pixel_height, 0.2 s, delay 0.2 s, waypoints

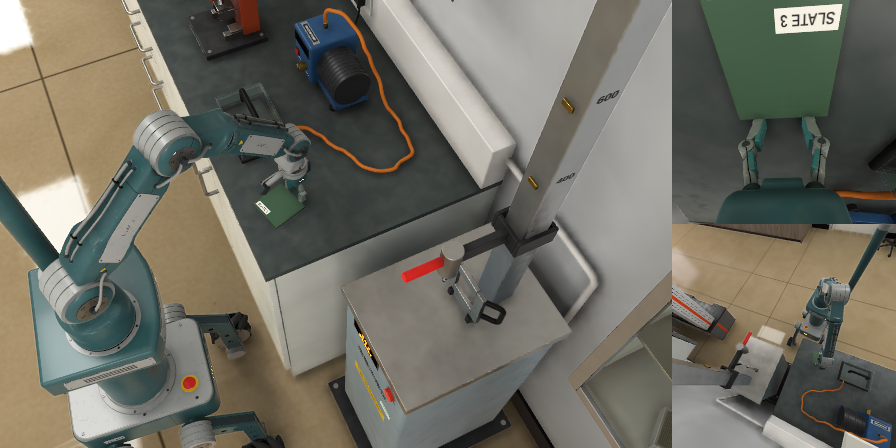R -105 1429 926, 0 100 -1, -66 0 75, 40. Base. Camera 1439, 0 86 50, 100 0 0

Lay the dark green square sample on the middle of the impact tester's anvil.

R285200011500525499500 B500500500
